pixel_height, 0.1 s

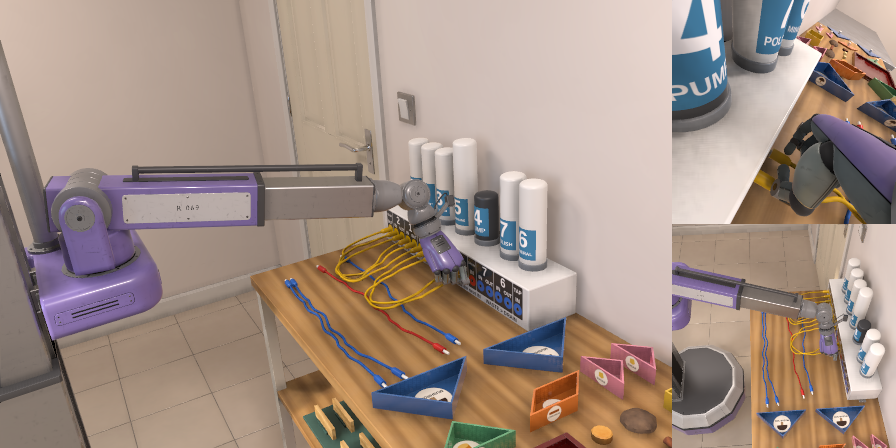R 197 735 1364, 9 95 29, 42 23 -88, 0, tips 16 34 104, 18 64 104, 7 32 70, -8 29 64, -18 31 56. Base. Camera 767, -4 38 92, 99 11 0

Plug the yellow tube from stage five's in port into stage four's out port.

R449283030491500501500t502503500i500496500m499504516r499503514l500501514 B500500500
